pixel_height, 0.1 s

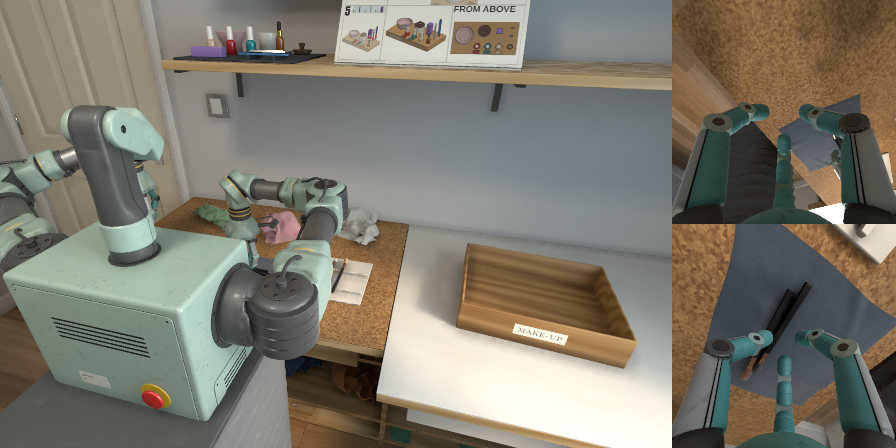R -260 619 911, 0 100 0, -27 0 -96, 30, tips 0 -23 147, 19 12 147, -19 12 147. L -539 495 934, 0 100 0, 26 -1 97, 40, tips 0 28 147, 24 -14 146, -24 -14 146. Base. Camera 666, 0 47 88, 100 -1 0

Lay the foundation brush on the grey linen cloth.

R247257058500503500501t500500500i500500499m500500500 L145219171t500500501i500500500m500500500
